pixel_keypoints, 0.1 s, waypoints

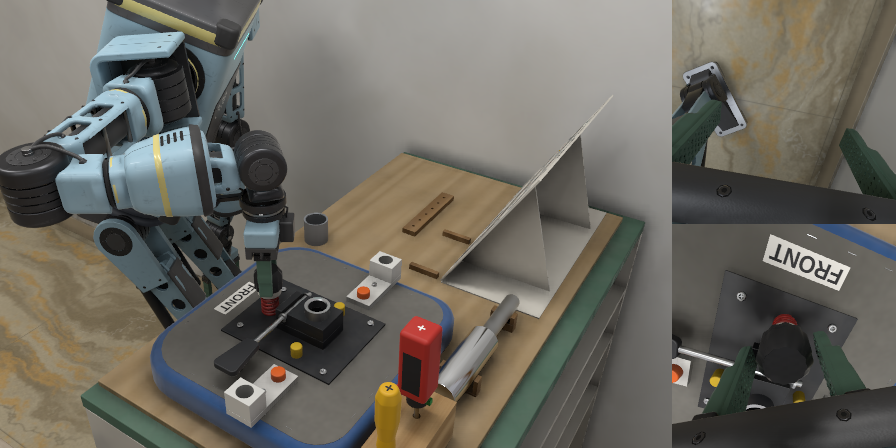R -108 85 1107, 0 84 54, 2 -54 84, 54. L -349 188 2134, -3 79 61, 56 -49 67, 110. Base. Camera 1648, 0 -84 -54

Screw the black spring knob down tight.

R427483501431587518433570483 L384545500400572500372607500 B501500500
